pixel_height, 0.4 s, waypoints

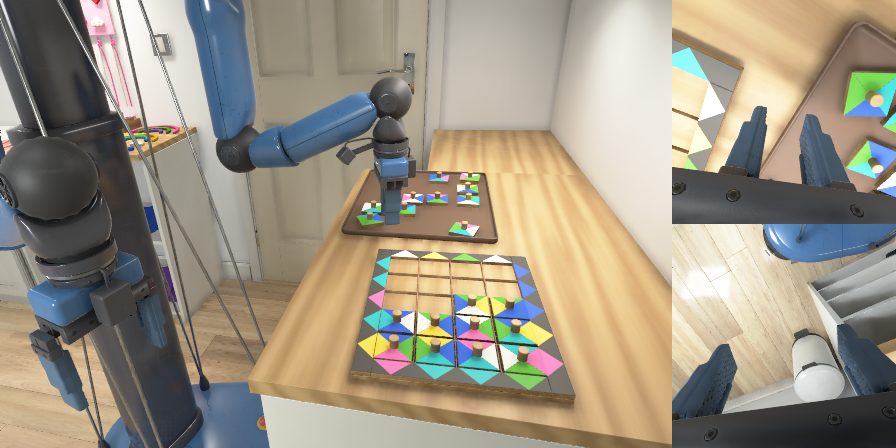R -266 346 373, 0 100 0, 49 0 87, 94. L 89 366 783, 0 100 0, -7 0 100, 33. Base. Camera 430, -2 44 90, 100 5 0

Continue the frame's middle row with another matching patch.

R117362084 L371201059500546500500 B500500500
